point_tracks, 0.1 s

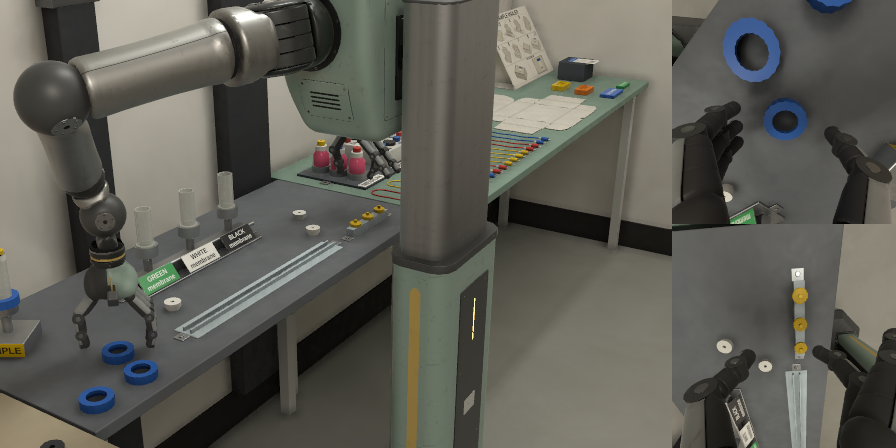R 46 -129 2093, 2 93 36, 84 18 -52, 66, tips 0 -43 145, 23 103 129, 0 41 146, -23 102 129. L -390 201 1554, 1 93 37, -98 8 -19, 96, tips 0 57 145, 23 -57 147, 0 -56 147, -23 -57 147. Base. Camera 806, -1 -93 -38
0: (353.5, 120.5, 2.049)
1: (339.3, 166.6, 2.115)
2: (369.7, 171.8, 2.071)
3: (0.000, -0.043, 0.145)
4: (0.023, 0.103, 0.129)
5: (0.000, 0.041, 0.146)
6: (-0.023, 0.102, 0.129)
10: (109.3, 274.6, 1.509)
11: (83.0, 339.0, 1.543)
12: (149.4, 331.9, 1.565)
13: (0.000, 0.057, 0.145)
14: (0.023, -0.057, 0.147)
15: (0.000, -0.056, 0.147)
16: (-0.023, -0.057, 0.147)
base: (0.000, 0.000, 0.000)

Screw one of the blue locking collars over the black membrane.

0: (353.5, 120.5, 2.049)
1: (339.3, 166.6, 2.115)
2: (369.6, 171.8, 2.071)
3: (0.000, -0.042, 0.145)
4: (0.023, 0.103, 0.128)
10: (109.5, 282.9, 1.515)
11: (88.5, 346.3, 1.551)
12: (144.3, 340.3, 1.569)
13: (0.000, 0.050, 0.145)
14: (0.023, -0.046, 0.147)
15: (0.000, -0.045, 0.147)
16: (-0.023, -0.046, 0.147)
